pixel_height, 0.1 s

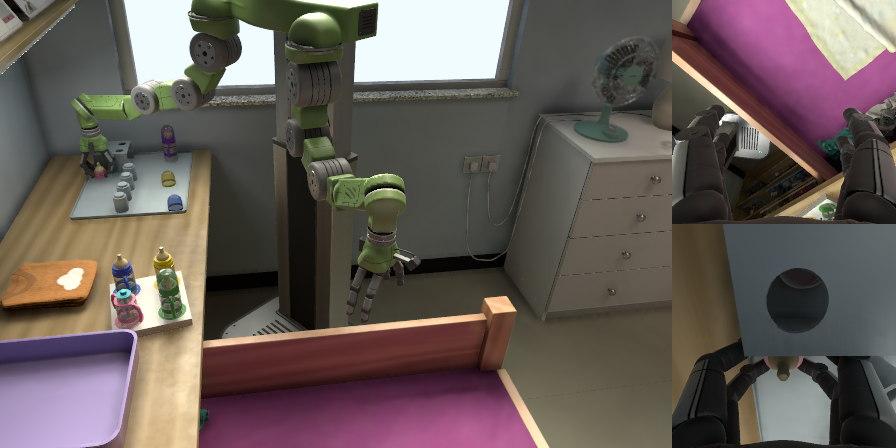R -842 952 1793, 0 100 0, 98 0 19, 31, tips 19 -24 146, 18 23 146, -18 23 146, -18 -24 146. L 112 782 929, 0 100 0, -58 0 -81, 126, tips 18 74 147, 18 -74 147, -18 -74 147, -18 74 147. Base. Camera 977, 2 54 84, 100 -3 0

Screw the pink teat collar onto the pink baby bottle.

R098167040500500500484t500506498i500490497m500492497r500509497 L375294194500500500500 B500500500
